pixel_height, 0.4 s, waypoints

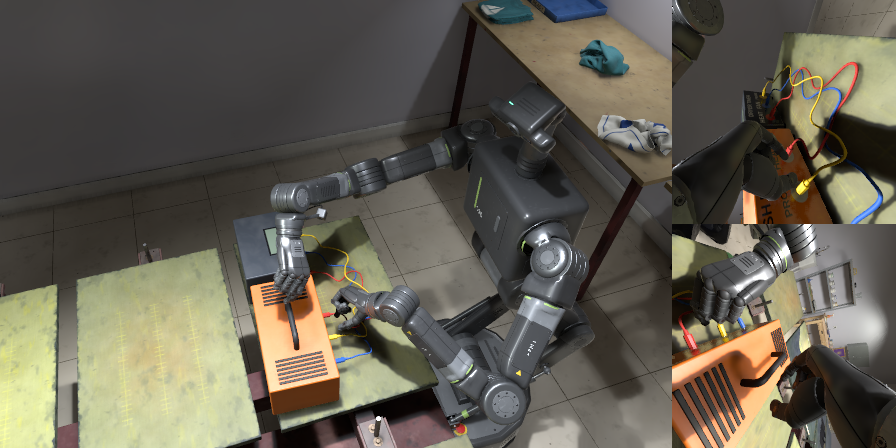R -117 1080 792, -44 85 -29, 54 -1 -84, 17, tips 15 24 124, 15 70 126, 6 43 74, -10 40 66, -21 39 59. L 19 1204 799, -58 80 -16, 25 -1 -97, 11, tips 16 -29 125, 15 -65 125, 7 -44 74, -10 -41 65, -21 -39 59. Base. Camera 1286, 1 73 68, 100 -1 0

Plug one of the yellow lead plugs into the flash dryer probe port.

R282291206500500500499t500500500i501500500m501500500r500500499l500500500 L342327083500500500499t500499500i500499500m500500501r500500500l500500500 B500500500
